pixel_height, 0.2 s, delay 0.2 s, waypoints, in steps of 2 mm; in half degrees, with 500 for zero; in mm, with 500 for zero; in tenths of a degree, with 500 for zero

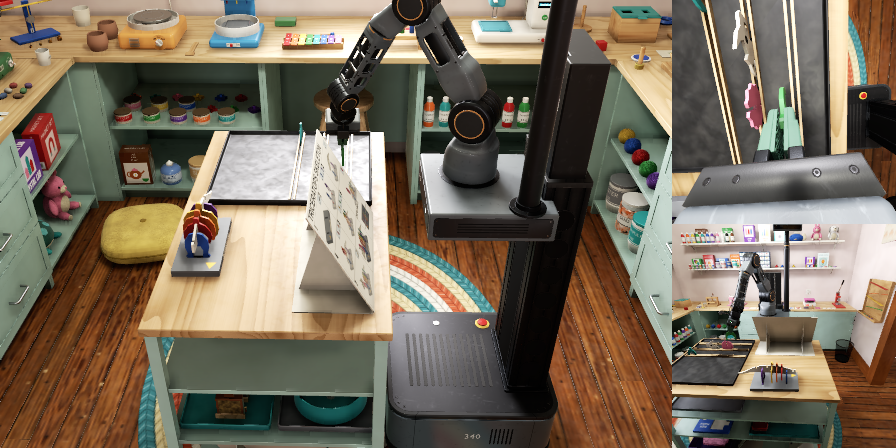R 10 957 1863, -1 90 44, 100 0 3, 5. Base. Camera 1879, -1 56 83, 100 1 0

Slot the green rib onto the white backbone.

R332129476500489500498 B500500500
